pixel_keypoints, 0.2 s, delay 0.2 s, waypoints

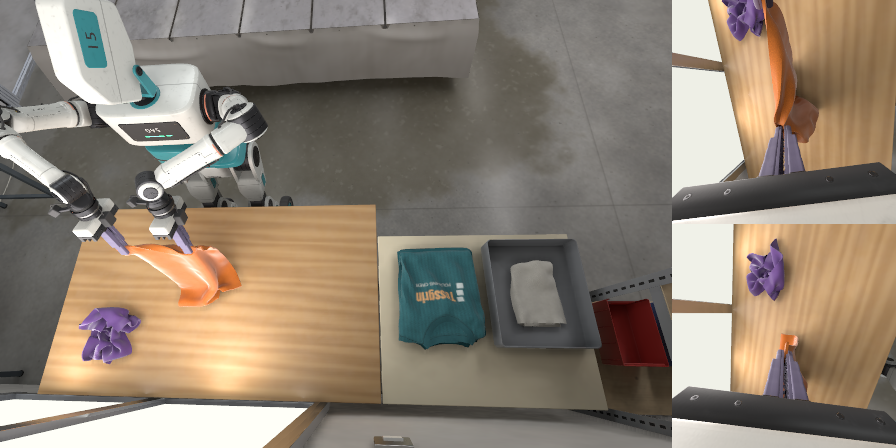R -669 81 1093, 13 67 73, 6 -74 67, 3. L -461 76 1076, 7 67 74, 3 -74 67, 4. Base. Camera 1316, -8 -36 -93

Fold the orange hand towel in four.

R282485563304519570305513563 L348482564365511564363517572
